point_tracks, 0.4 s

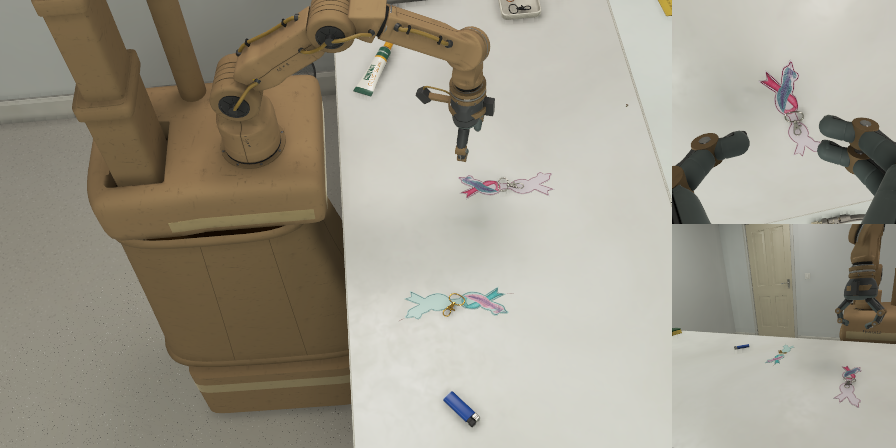R 235 -145 1500, 14 56 82, 31 -81 50, 44, tips 0 -30 108, 10 29 109, -10 28 109. Camera 1310, -9 -55 -83
0: (466.9, 94.7, 1.402)
1: (463.2, 154.7, 1.485)
2: (471.7, 127.2, 1.516)
3: (0.000, -0.030, 0.108)
4: (0.010, 0.029, 0.109)
5: (-0.010, 0.028, 0.109)

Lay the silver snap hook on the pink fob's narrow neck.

done
